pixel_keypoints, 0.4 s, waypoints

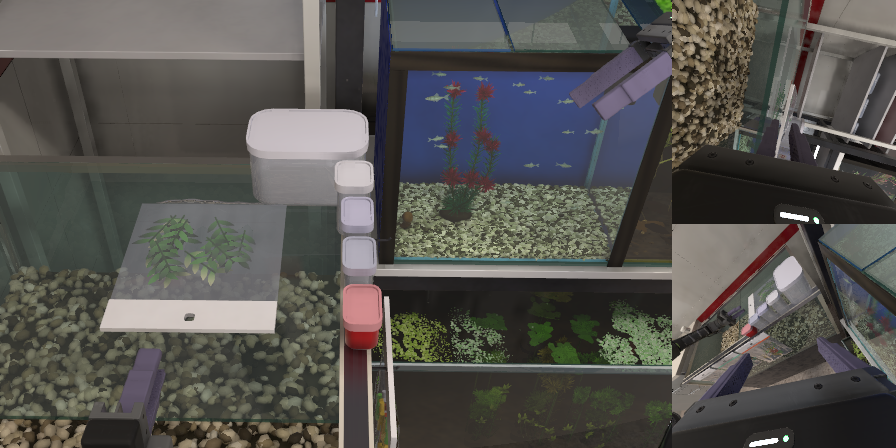R 323 -155 931, -77 59 23, 7 -27 96, 110. L -200 157 800, 1 -56 83, 1 -83 -56, 19. Camera 663, 0 -76 -65

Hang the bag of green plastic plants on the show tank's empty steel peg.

R837223500 L290840512314685509320729512
